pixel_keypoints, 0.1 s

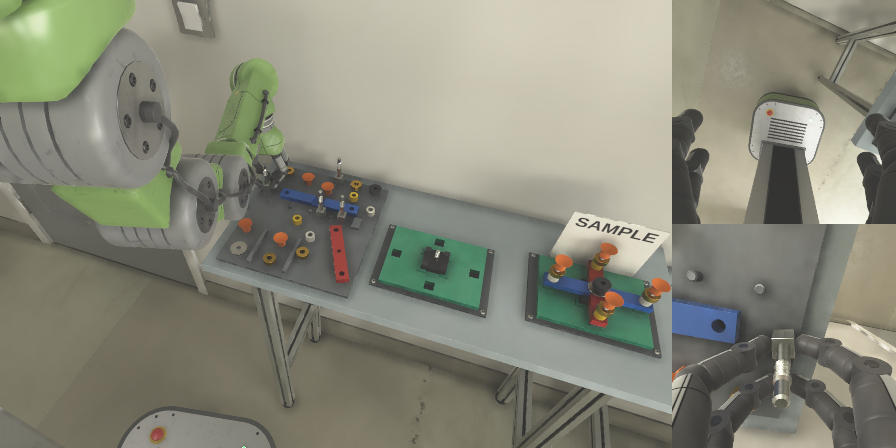R -163 -110 1033, 0 67 74, -99 -9 7, 17, tips 18 -17 147, 18 16 147, -18 8 147, -18 -11 147. L -434 -107 842, 0 67 74, 100 -1 2, 126, tips 18 74 147, 18 -74 147, -18 -74 147, -18 74 147. Base. Camera 721, 0 -67 -74

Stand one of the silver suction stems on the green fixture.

R426369500438431500425429500t500500500i500500499m500496500r500505500
